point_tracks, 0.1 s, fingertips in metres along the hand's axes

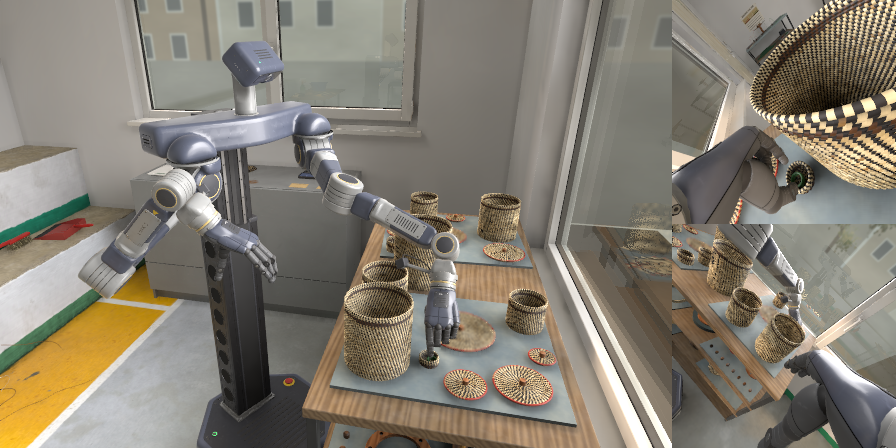R -199 110 1005, 4 92 39, 100 -5 2, 96, tips 15 -12 123, 21 106 124, 4 106 125, -13 107 122, -28 104 102. L 226 290 1085, 0 93 36, 22 -35 91, 16, tips 15 -25 124, 16 -68 126, 6 -44 66, -10 -41 58, -21 -40 52. Base. Camera 752, -1 -92 -39
0: (237.3, 223.1, 0.958)
1: (217.7, 274.7, 1.004)
2: (270.6, 271.9, 1.006)
3 thumb: (0.015, -0.012, 0.123)
4 index: (0.021, 0.106, 0.124)
5 middle: (0.004, 0.106, 0.125)
6 ring: (-0.013, 0.107, 0.122)
7 little: (-0.028, 0.104, 0.102)
10: (434.3, 301.1, 1.043)
11: (430.7, 340.9, 1.102)
12: (430.2, 350.0, 1.069)
13 thumb: (0.015, -0.025, 0.124)
14 index: (0.016, -0.068, 0.126)
15 middle: (0.006, -0.044, 0.066)
16 ring: (-0.010, -0.041, 0.058)
17 little: (-0.021, -0.040, 0.052)
base: (0.000, 0.000, 0.000)

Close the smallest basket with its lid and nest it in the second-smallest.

0: (237.2, 223.0, 0.958)
1: (217.6, 274.7, 1.004)
2: (270.5, 271.8, 1.006)
10: (434.5, 296.6, 1.037)
11: (430.9, 336.9, 1.096)
12: (430.5, 345.8, 1.064)
13 thumb: (0.015, -0.026, 0.124)
14 index: (0.015, -0.068, 0.125)
15 middle: (0.006, -0.044, 0.072)
16 ring: (-0.010, -0.040, 0.061)
17 little: (-0.021, -0.039, 0.058)
